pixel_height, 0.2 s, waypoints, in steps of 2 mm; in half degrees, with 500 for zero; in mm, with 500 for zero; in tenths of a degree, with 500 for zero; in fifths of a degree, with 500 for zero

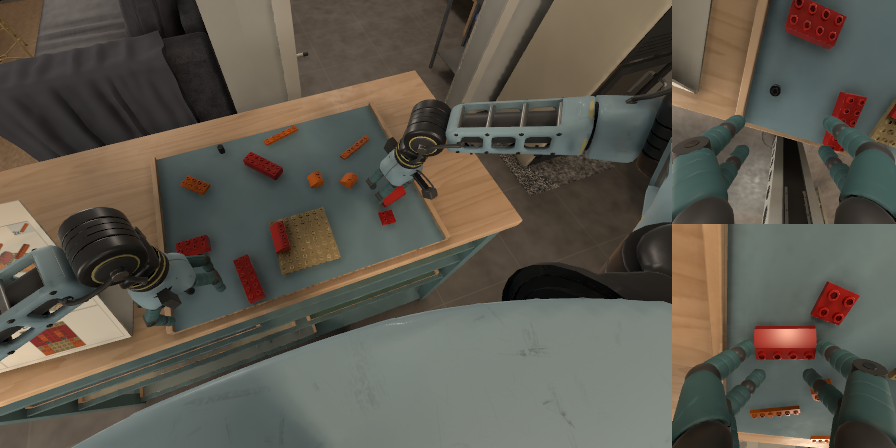R 121 580 397, -12 98 17, -81 0 -58, 60, tips 19 -36 132, 19 39 132, -19 29 131, -19 -29 131. L -257 530 130, 0 100 0, 79 0 61, 80, tips 18 48 131, 19 -48 131, -19 -48 131, -19 48 131. Base. Head -19 63. Camera 1445, 0 89 45, 100 0 0

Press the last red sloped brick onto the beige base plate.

R388183434500500500501t500501499i500499499m500497499r500503499 L189294458t500500500i500500500m500500500r500500500 B500500500
